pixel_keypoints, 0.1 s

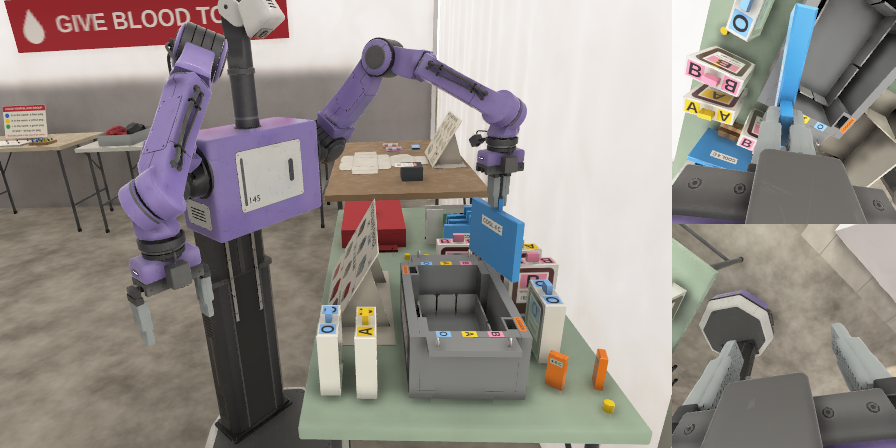R -258 158 742, 5 93 36, -69 29 -66, 94. L 385 -56 1086, 5 93 36, -97 13 -20, 12. Base. Camera 724, -5 -93 -36

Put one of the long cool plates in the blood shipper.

R329543500373621500309666500 L666402454657479459666477453 B500500500
